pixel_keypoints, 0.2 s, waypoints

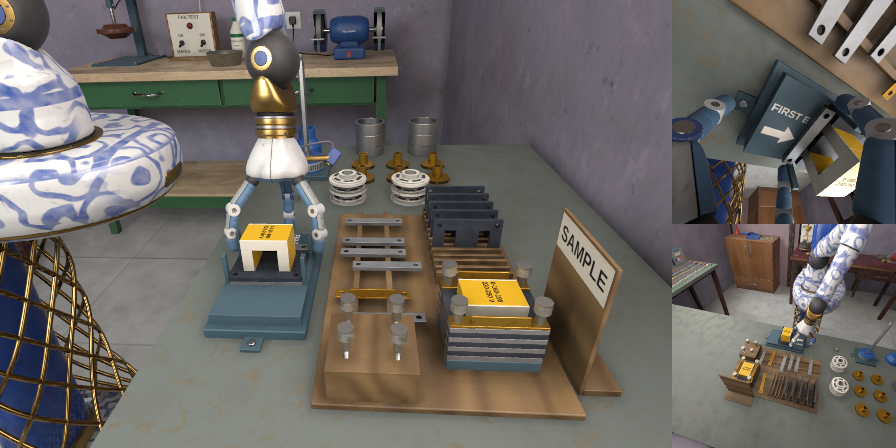R -84 19 664, 1 96 26, -9 26 -96, 123, tips 0 -68 147, 61 35 146, -61 35 146. Base. Camera 355, -3 -88 -47

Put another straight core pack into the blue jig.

R442397508453496503434536512t500501500i497497501m503498501 B500500500
